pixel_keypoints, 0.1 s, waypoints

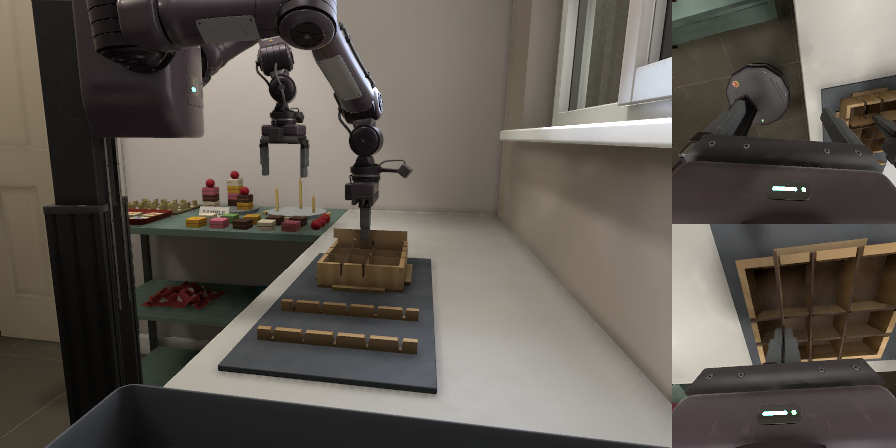R 66 22 1011, 0 98 20, -20 19 -96, 2. L -136 -137 1169, -1 98 19, 89 9 -45, 110. Base. Camera 301, 0 -98 -19

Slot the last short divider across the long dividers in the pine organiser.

R529440502529517498527519505 L447351500469422499428419500 B499500500
